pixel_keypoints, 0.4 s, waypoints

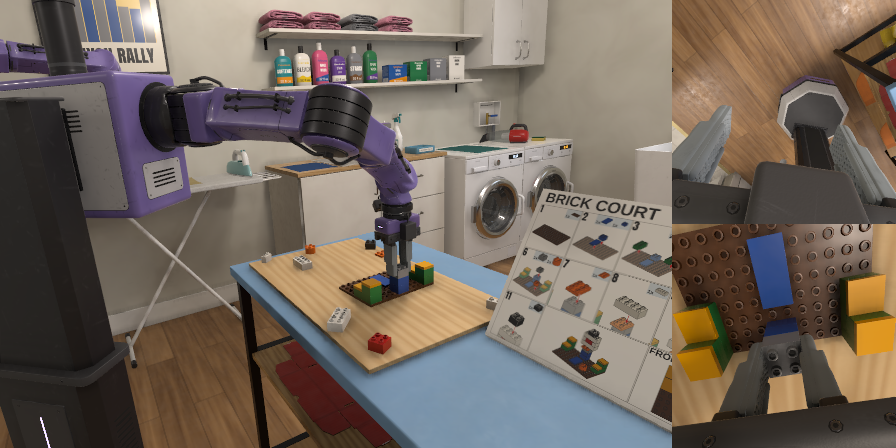R 144 100 983, 7 96 27, 84 -20 51, 31. L -663 -259 1302, 6 96 27, 97 1 -25, 94. Camera 444, -6 -96 -27

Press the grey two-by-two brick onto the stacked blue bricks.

R560489499551570497571559502 L275311500
